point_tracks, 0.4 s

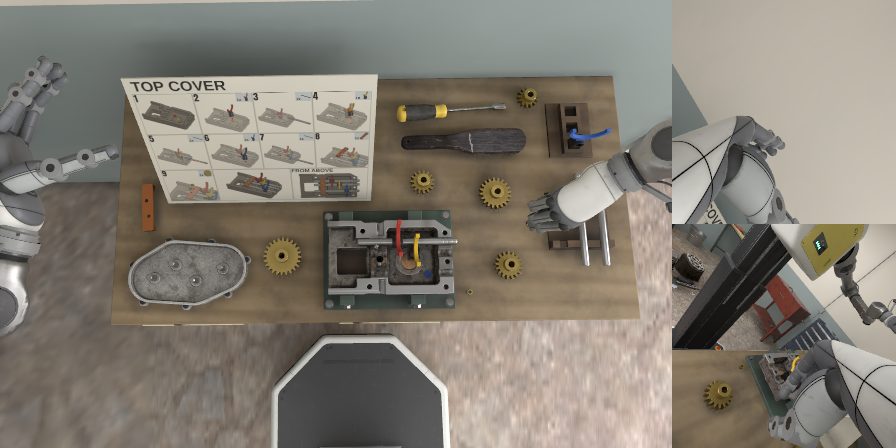R 363 -13 918, -27 13 95, -80 52 -30, 13, tips 15 29 134, 16 70 135, 7 47 80, -11 43 72. L -292 -126 576, 79 -61 2, 60 78 -17, 104, tips 9 10 133, 25 -112 135, 7 -113 135, -11 -113 131. Base. Camera 1051, -1 -18 -98
0: (590.0, 204.8, 0.804)
1: (546.0, 211.0, 0.923)
2: (533.3, 220.8, 0.913)
3: (0.015, 0.029, 0.134)
4: (0.016, 0.070, 0.135)
5: (0.007, 0.047, 0.080)
6: (-0.011, 0.043, 0.072)
10: (-13.7, 175.9, 0.574)
11: (102.0, 152.0, 0.565)
12: (44.7, 69.8, 0.587)
13: (0.009, 0.010, 0.133)
14: (0.025, -0.112, 0.135)
15: (0.007, -0.113, 0.135)
16: (-0.011, -0.113, 0.131)
base: (0.000, 0.000, 0.000)

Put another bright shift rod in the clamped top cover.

0: (615.1, 184.7, 0.833)
1: (583.3, 204.9, 0.951)
2: (567.3, 208.7, 0.946)
3: (0.015, 0.030, 0.134)
4: (0.016, 0.071, 0.135)
6: (-0.011, 0.044, 0.072)
10: (-13.6, 175.7, 0.574)
11: (102.1, 151.8, 0.565)
12: (44.7, 69.6, 0.587)
